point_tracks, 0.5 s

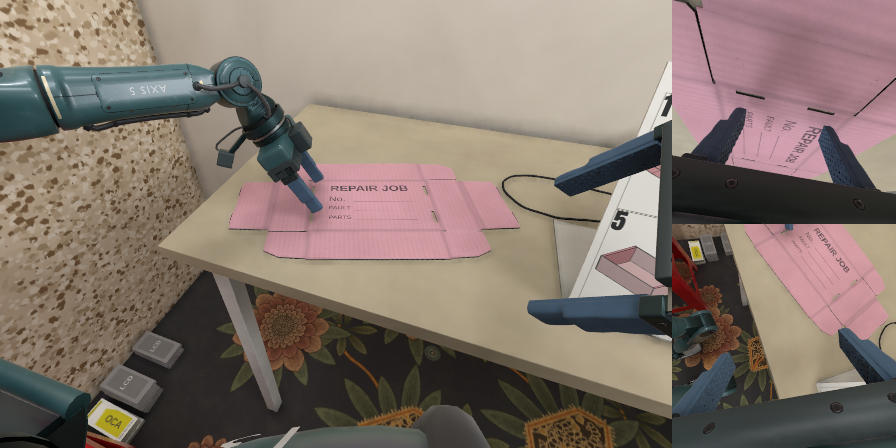R 180 13 252, -31 27 91, 43 -82 38, 110. L -37 -61 564, 50 64 58, -1 -67 74, 78. Base. Head 17 42. Camera 368, 0 -74 -67
0: (823.1, 181.2, 0.142)
1: (549.7, 317.0, 0.227)
2: (575.5, 177.0, 0.277)
10: (272.2, 133.8, 0.494)
11: (315.2, 172.9, 0.601)
12: (313.0, 205.8, 0.528)
base: (0.000, 0.000, 0.000)
head: (0.303, 0.741)

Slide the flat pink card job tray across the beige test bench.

0: (823.0, 181.2, 0.142)
1: (549.5, 317.2, 0.227)
2: (575.4, 177.0, 0.277)
10: (273.0, 146.3, 0.505)
11: (315.1, 182.5, 0.612)
12: (312.8, 216.1, 0.539)
